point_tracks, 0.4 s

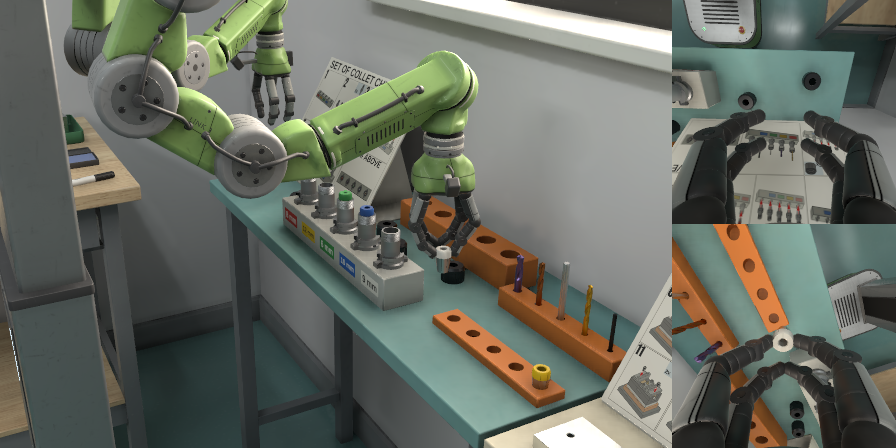R 163 31 1243, 2 92 39, -100 5 -6, 17, tips 18 -17 146, 18 16 146, -18 6 146, -18 -5 146. L -137 -242 1765, 2 92 39, -45 -34 82, 42, tips 18 29 146, 18 -29 147, -18 -29 146, -18 29 146. Base. Camera 655, -1 -92 -39
0: (441.9, 169.8, 1.197)
1: (451.6, 242.4, 1.244)
2: (427.8, 243.7, 1.242)
3: (0.018, -0.017, 0.146)
4: (0.018, 0.016, 0.146)
5: (-0.018, 0.006, 0.146)
6: (-0.018, -0.005, 0.146)
10: (270.0, 58.9, 1.718)
11: (267.4, 110.2, 1.790)
12: (278.3, 116.6, 1.739)
13: (0.018, 0.029, 0.146)
14: (0.018, -0.029, 0.147)
15: (-0.018, -0.029, 0.146)
16: (-0.018, 0.029, 0.146)
base: (0.000, 0.000, 0.000)

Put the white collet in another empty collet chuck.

0: (401.4, 132.6, 1.262)
1: (406.8, 203.1, 1.309)
2: (393.2, 203.6, 1.308)
3: (0.018, -0.004, 0.141)
4: (0.018, -0.003, 0.138)
5: (-0.018, -0.015, 0.135)
6: (-0.018, 0.016, 0.135)
10: (269.9, 58.9, 1.718)
11: (267.4, 110.2, 1.790)
12: (278.2, 116.6, 1.739)
13: (0.019, 0.030, 0.147)
15: (-0.018, -0.028, 0.146)
